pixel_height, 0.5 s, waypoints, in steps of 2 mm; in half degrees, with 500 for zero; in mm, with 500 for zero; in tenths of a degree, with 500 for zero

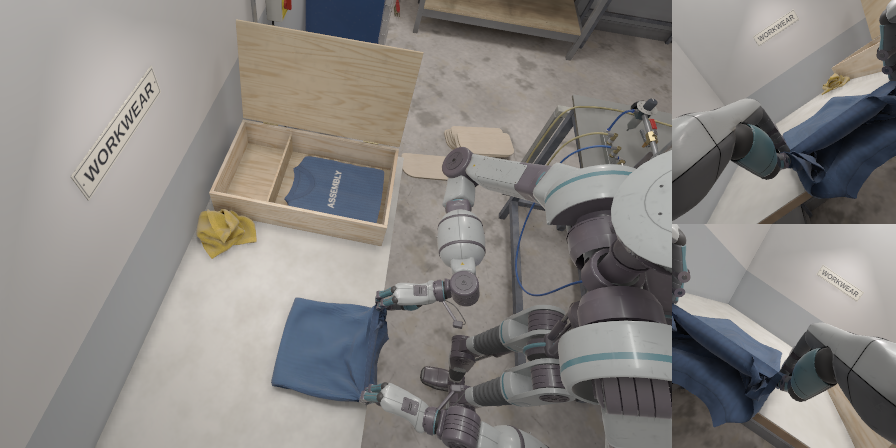R 227 1211 485, -52 85 2, -85 -52 4, 0, tips 19 54 151, 26 69 154, 6 66 153. L 176 1210 221, -50 85 18, 80 53 -29, 0, tips 19 -52 151, 25 -70 154, 6 -66 153. Base. Camera 2146, 5 84 54, 100 -6 0

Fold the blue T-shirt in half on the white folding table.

R388310452500499512500t506527487i503477490m501491495 L376401453505502511500t506471487i503522491m500508495 B500500500
